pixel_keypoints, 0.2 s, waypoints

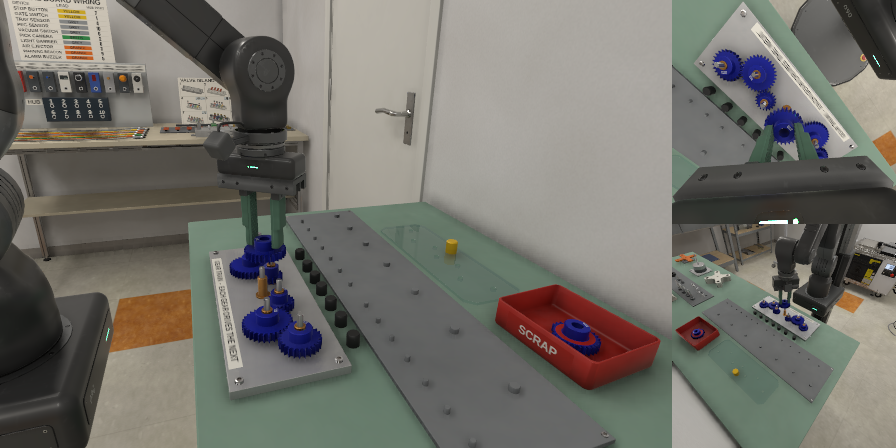R -102 18 583, -2 93 35, -96 -12 27, 29. Base. Camera 323, 3 -93 -35

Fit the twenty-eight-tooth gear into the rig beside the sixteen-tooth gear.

R421401503430526509418523496 B500500500
